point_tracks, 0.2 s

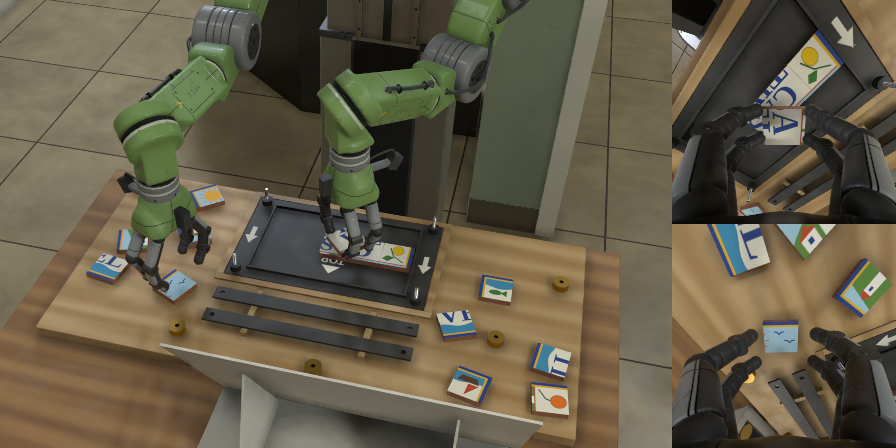R -252 63 1338, 0 74 67, 62 -52 58, 57, tips 18 -36 146, 18 37 147, -18 36 147, -18 -36 147. L 22 19 1382, 1 75 66, 46 58 -67, 45, tips 18 30 146, 18 -31 146, -18 -30 146, -18 31 146. Base. Camera 1004, 1 -75 -66
0: (161.3, 205.0, 1.257)
1: (153.3, 277.9, 1.315)
2: (189.8, 250.4, 1.360)
3: (0.018, -0.036, 0.146)
4: (0.018, 0.037, 0.147)
5: (-0.018, 0.036, 0.147)
6: (-0.018, -0.036, 0.147)
10: (348.6, 175.9, 1.303)
11: (358.3, 247.2, 1.361)
12: (339.1, 223.1, 1.404)
13: (0.018, 0.030, 0.146)
14: (0.018, -0.031, 0.146)
15: (-0.018, -0.030, 0.146)
16: (-0.018, 0.031, 0.146)
base: (0.000, 0.000, 0.000)

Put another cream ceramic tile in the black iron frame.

0: (159.5, 209.8, 1.262)
1: (151.1, 282.3, 1.319)
2: (187.8, 255.3, 1.364)
10: (319.1, 172.4, 1.328)
11: (319.6, 240.9, 1.389)
12: (320.0, 220.4, 1.426)
13: (0.018, 0.017, 0.143)
14: (0.018, -0.013, 0.142)
15: (-0.018, -0.012, 0.142)
16: (-0.018, 0.015, 0.142)
